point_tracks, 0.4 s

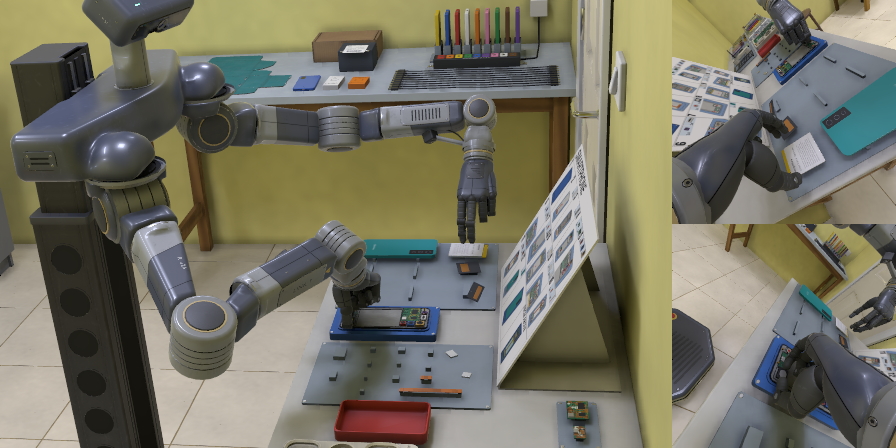R 27 176 1794, 8 91 41, 17 -42 89, 5, tips 17 32 106, 18 61 108, 6 44 69, -10 41 61, -22 40 55. L 270 10 2025, 7 92 38, 22 -38 90, 65, tips 15 -7 124, 24 -87 126, 6 -87 125, -10 -41 66, -22 -39 60. Base. Camera 895, -8 -91 -40
0: (344.9, 261.8, 1.745)
1: (349.1, 325.0, 1.783)
2: (351.4, 317.7, 1.806)
3: (0.017, 0.032, 0.106)
4: (0.018, 0.061, 0.108)
5: (0.006, 0.044, 0.069)
6: (-0.010, 0.041, 0.061)
7: (-0.022, 0.040, 0.055)
10: (467.2, 171.9, 1.980)
11: (470.5, 219.8, 2.063)
12: (466.4, 236.1, 1.987)
13: (0.015, -0.007, 0.124)
14: (0.024, -0.087, 0.126)
15: (0.006, -0.087, 0.125)
16: (-0.010, -0.041, 0.066)
17: (-0.022, -0.039, 0.060)
base: (0.000, 0.000, 0.000)

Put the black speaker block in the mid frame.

0: (344.7, 263.8, 1.745)
1: (349.6, 326.1, 1.786)
2: (351.4, 319.7, 1.806)
3: (0.017, 0.033, 0.105)
4: (0.018, 0.058, 0.107)
7: (-0.021, 0.040, 0.055)
10: (467.3, 172.0, 1.980)
11: (470.6, 219.7, 2.064)
12: (466.4, 236.2, 1.986)
13: (0.015, -0.006, 0.124)
15: (0.006, -0.088, 0.125)
17: (-0.021, -0.039, 0.060)
